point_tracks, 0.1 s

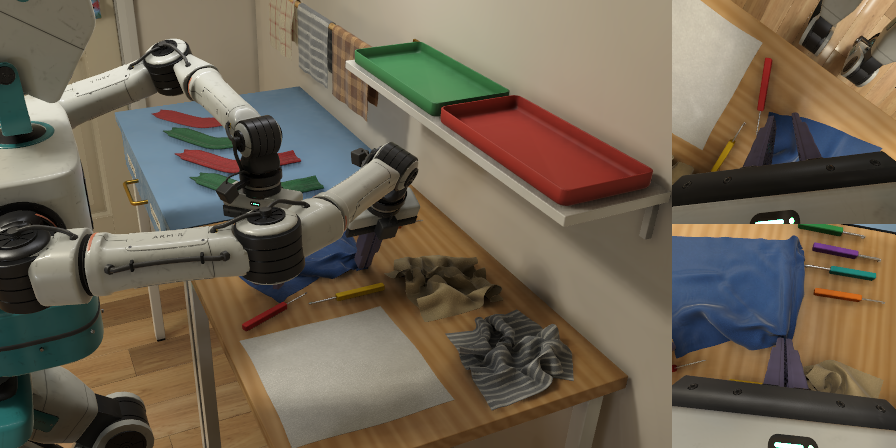R 51 65 1394, -16 60 78, 92 -19 34, 2. L -117 94 1315, 2 90 44, -91 -16 39, 28. Base. Camera 1554, 0 -87 -50
0: (375.6, 218.6, 1.300)
1: (357.0, 259.3, 1.390)
2: (367.9, 256.8, 1.397)
10: (262.9, 214.6, 1.262)
11: (255.3, 274.5, 1.324)
12: (279.7, 279.8, 1.305)
base: (0.000, 0.000, 0.000)

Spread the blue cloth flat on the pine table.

0: (375.6, 218.6, 1.300)
1: (356.7, 259.4, 1.390)
2: (368.3, 256.8, 1.397)
10: (268.3, 218.4, 1.261)
11: (260.6, 275.7, 1.328)
12: (282.9, 283.6, 1.305)
